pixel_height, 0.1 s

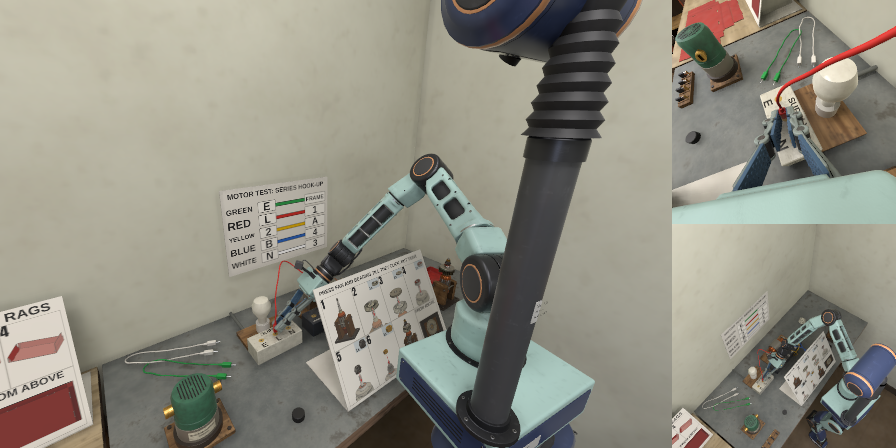R -158 587 750, -65 66 -37, -49 0 87, 11. Base. Camera 671, 1 34 94, 100 -2 0

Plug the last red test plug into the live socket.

R280324077500500499489 B500500500
